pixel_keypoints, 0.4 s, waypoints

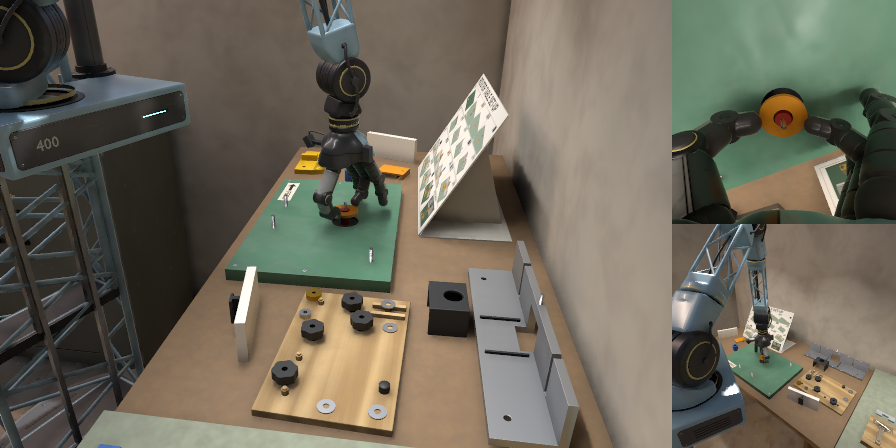R 21 -31 1132, 3 89 46, 63 -37 68, 46, tips 0 -37 159, 30 94 177, 0 32 161, -30 95 177. Base. Camera 518, -1 -90 -44

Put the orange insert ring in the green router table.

R506406498502491509516476498t500505497i500500500m500494499r500500500 B500500500
